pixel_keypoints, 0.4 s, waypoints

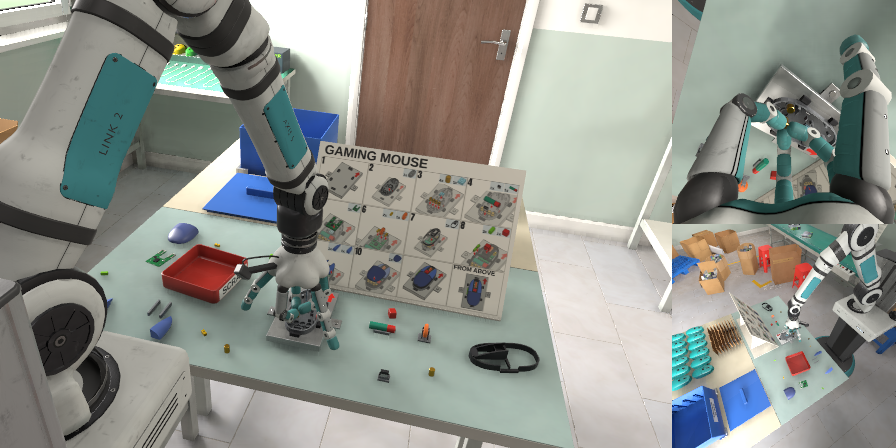R -71 164 943, -6 86 50, 49 -41 77, 5, tips 0 -9 132, 91 -30 144, 7 9 132, -6 9 132, -95 -31 143. Base. Camera 659, 7 -86 -50

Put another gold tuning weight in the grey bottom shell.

R461552502456638504463629500t500512490i500500500m492490490r507491491l495498496 B500500500
